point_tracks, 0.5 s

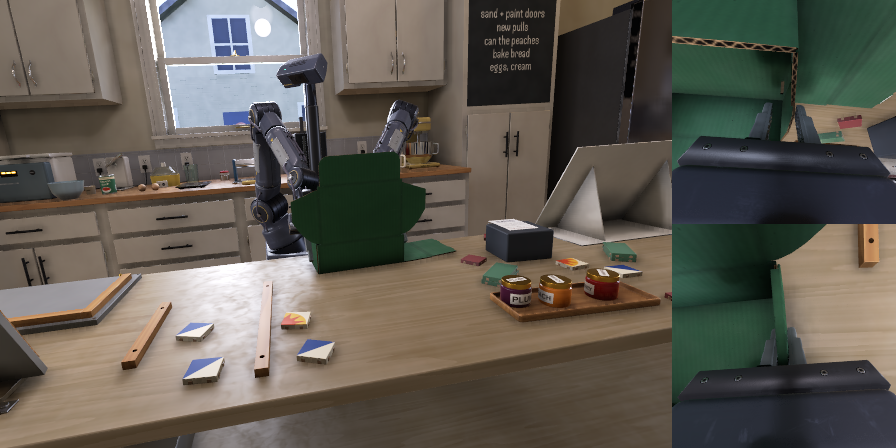R -57 86 955, 17 94 -29, -97 11 -20, 9. L 166 41 979, 18 93 -33, 97 -12 20, 30. Base. Camera 1142, -6 -97 -22
0: (307.2, 213.3, 0.990)
1: (319.1, 254.8, 0.958)
2: (308.3, 256.2, 0.952)
10: (386.0, 198.1, 1.018)
11: (404.6, 236.8, 0.984)
12: (387.2, 239.1, 0.974)
base: (0.000, 0.000, 0.000)

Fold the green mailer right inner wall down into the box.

0: (307.2, 214.3, 0.989)
1: (318.3, 256.2, 0.958)
2: (308.4, 257.4, 0.953)
10: (397.7, 174.9, 1.030)
11: (408.8, 215.8, 1.014)
12: (401.3, 213.9, 0.984)
